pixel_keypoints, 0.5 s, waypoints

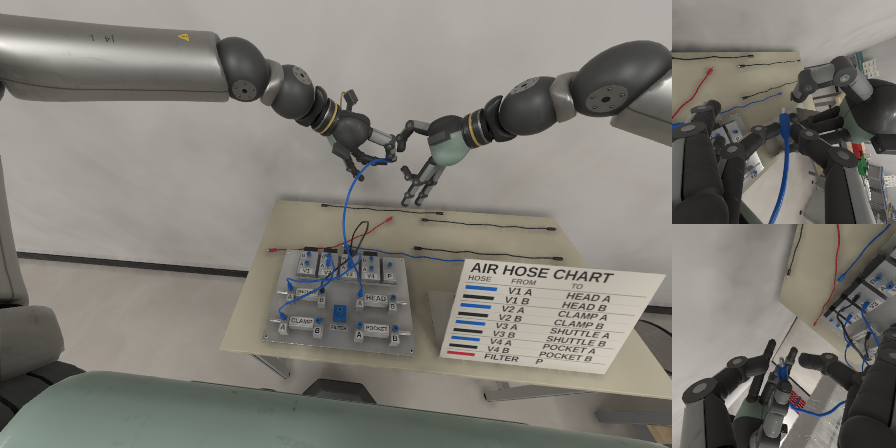R 147 -146 514, -60 11 79, 21 98 2, 30, tips 0 -25 129, 23 103 129, 0 23 131, -23 98 133. L 108 -144 493, 78 30 55, 59 -9 -80, 7, tips 0 15 145, 23 -77 145, 0 -10 146, -23 -78 145. Base. Head 6 49. Camera 1554, 0 -65 -76

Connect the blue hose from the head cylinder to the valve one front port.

R665345396591368385599409386t500500500i500500500m500501500r500503497 L509348444545401501536402485t500483493i500500500m500524487r500499500 B500500500 E500499
